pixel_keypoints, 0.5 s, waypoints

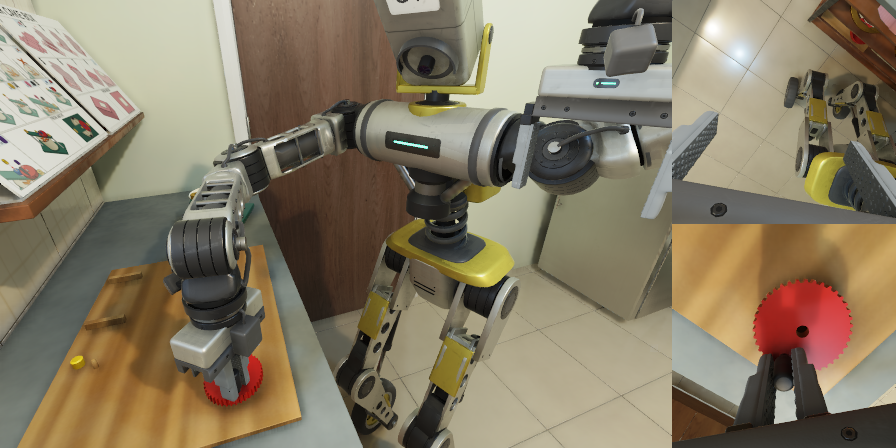R -135 212 448, 2 90 44, 36 -42 84, 15. L 261 -37 359, 3 90 44, -67 -31 67, 110. Base. Camera 441, -3 -90 -44

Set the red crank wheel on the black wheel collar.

R386488819397584806400574770 L778263501
